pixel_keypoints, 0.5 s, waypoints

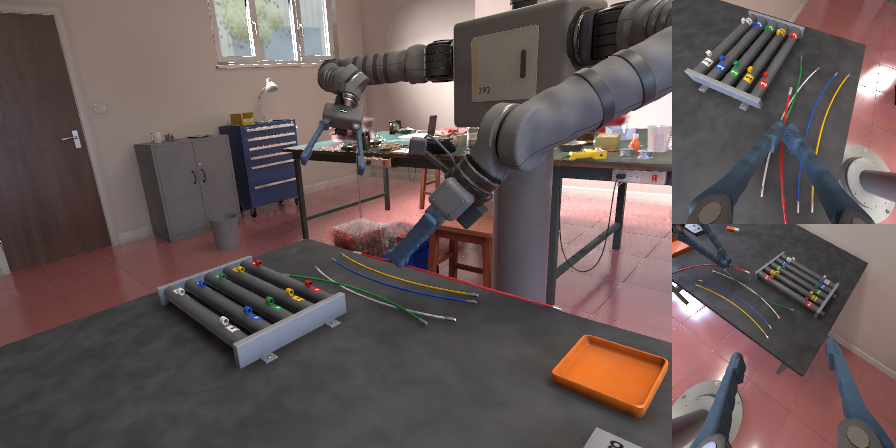R -8 -144 1012, -19 90 -40, -98 -18 5, 124. L 103 51 687, -54 67 51, 52 -22 83, 0. Camera 339, -9 -95 -28

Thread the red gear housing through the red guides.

R505349500 L589498472538565473531568472
